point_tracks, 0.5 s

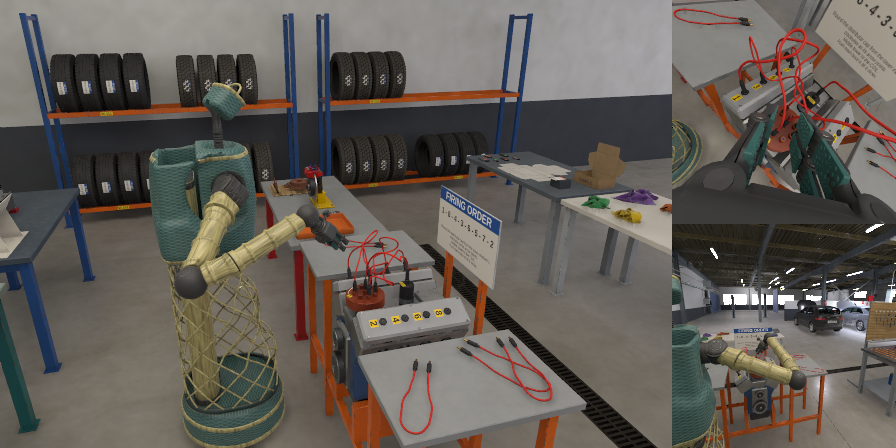R 17 80 2005, 54 48 69, 74 13 -66, 28. Base. Camera 1128, -1 -93 -37
0: (322.8, 228.8, 1.922)
1: (334.7, 241.8, 2.021)
2: (343.5, 243.6, 1.990)
base: (0.000, 0.000, 0.000)

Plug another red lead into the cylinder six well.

0: (328.9, 204.9, 1.989)
1: (341.5, 220.6, 2.080)
2: (350.5, 218.9, 2.051)
